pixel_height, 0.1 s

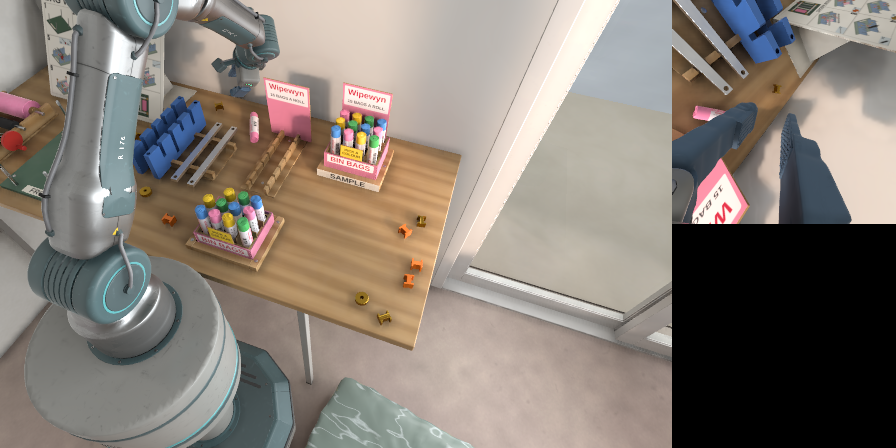R -256 641 962, -42 73 54, -10 -63 77, 34. Base. Camera 827, 2 80 59, 100 -2 0

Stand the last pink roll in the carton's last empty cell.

R235079178496523516500 B500500500
